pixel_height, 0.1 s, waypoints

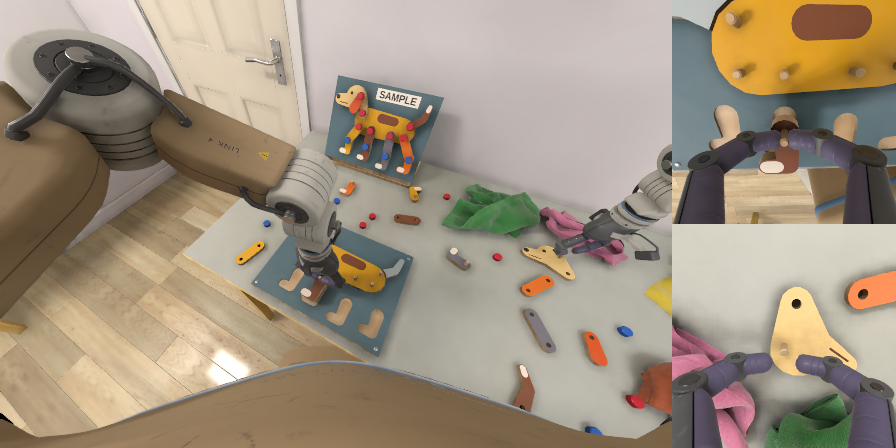R 606 521 288, -1 100 0, -99 -1 -11, 20, tips 0 -18 130, 0 18 131. L -38 503 208, 0 100 0, 89 0 -46, 3, tips 0 10 129, 0 -9 130. Base. Head 0 53. Camera 556, 0 80 59, 100 0 0

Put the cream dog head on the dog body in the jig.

R562254023500499500501t500500500i500500500 L320282036500501504497t500489493i500521484 B500500500 E501500
